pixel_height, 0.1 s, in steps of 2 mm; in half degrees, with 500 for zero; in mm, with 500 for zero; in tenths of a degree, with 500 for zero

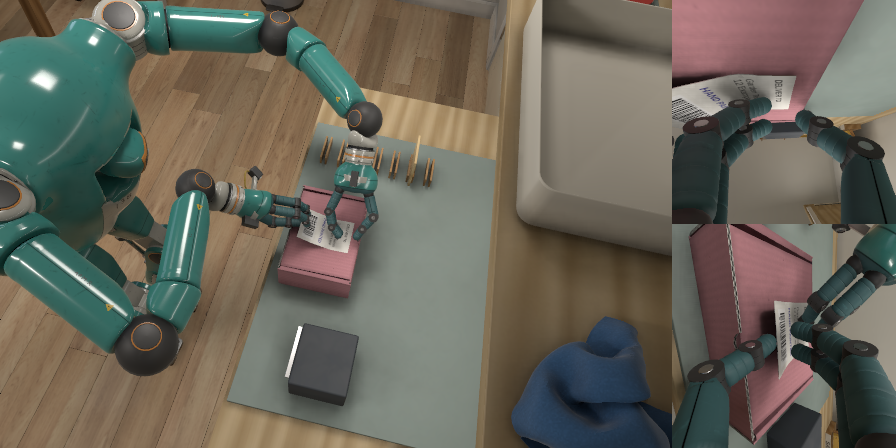R -14 918 576, 83 55 9, 56 -82 -12, 13, tips 0 -16 145, 12 14 146, -12 14 146. L 88 925 555, -9 69 -72, 97 -9 -21, 21, tips 0 19 145, 12 -19 147, -12 -19 147. Base. Camera 1828, 6 85 53, 100 -7 0

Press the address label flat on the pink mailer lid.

R300219455500500500501t500500500i500500500m500500500 L347233446501500499503t500500499i500495503m500500500 B500500500
